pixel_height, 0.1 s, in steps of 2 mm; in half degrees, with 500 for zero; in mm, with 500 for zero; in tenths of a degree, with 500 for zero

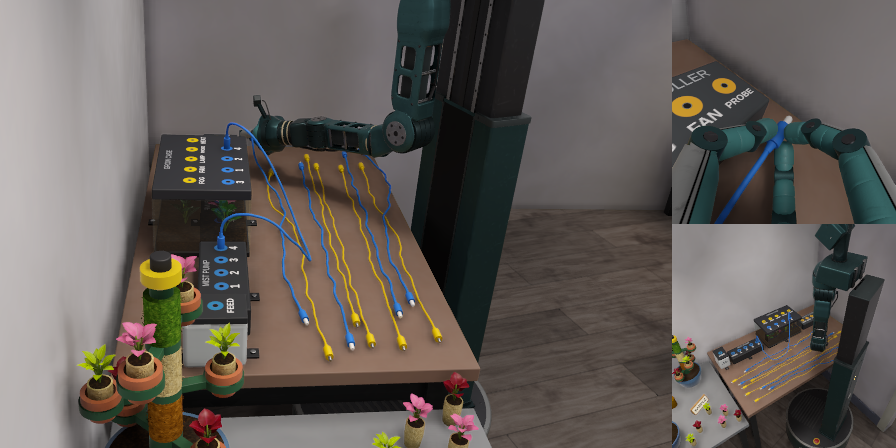R -158 675 1806, -47 37 80, 88 12 46, 10, tips 0 -16 152, 8 5 149, -13 7 152. Base. Camera 1529, 4 45 89, 100 -8 0

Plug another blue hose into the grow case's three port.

R246134428493504513490t500504498i500500500m504497497 B500500500
